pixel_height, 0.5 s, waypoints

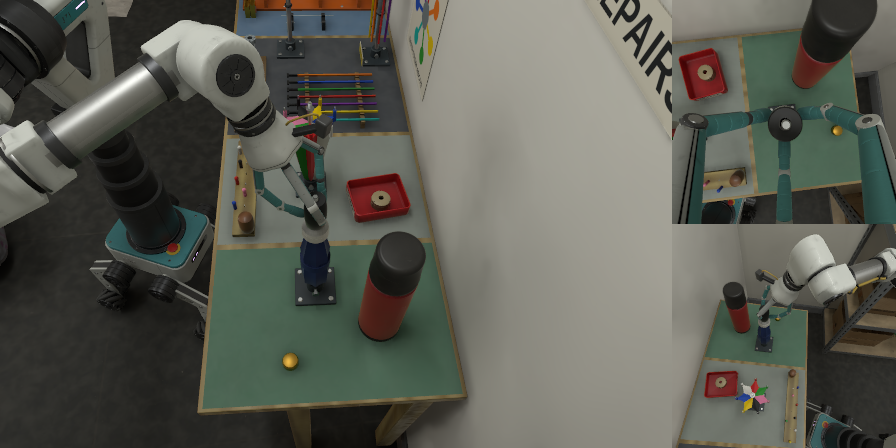R -12 616 428, 37 93 -3, -51 17 -84, 33, tips 0 -22 199, 21 12 199, -19 12 199. Base. Camera 911, 3 84 54, 100 -4 0

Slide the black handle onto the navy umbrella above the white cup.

R313212285500499500487t500500501i500500501m500500501 B500500500
